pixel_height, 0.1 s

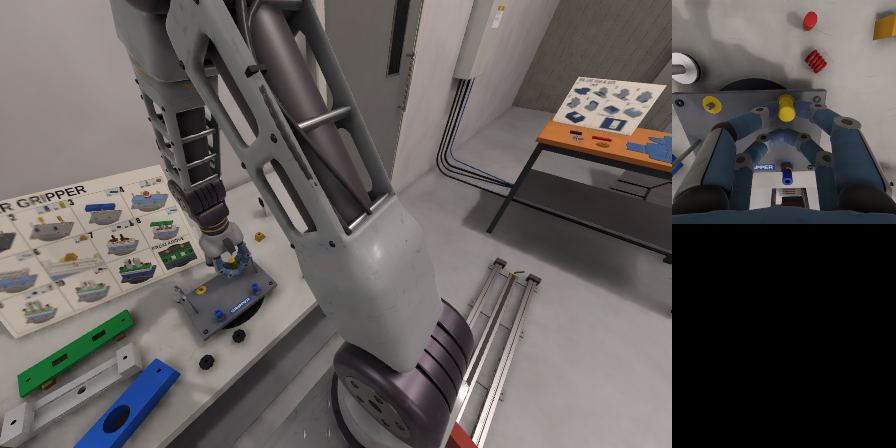R -277 503 395, -2 100 3, 68 -1 73, 10, tips 18 -10 145, 18 16 145, -18 4 145, -18 -5 145. Base. Camera 564, 0 66 75, 100 0 0

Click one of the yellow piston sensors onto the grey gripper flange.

R233266060498500499490t500532480i500453467m500458463r500541465 B500500500
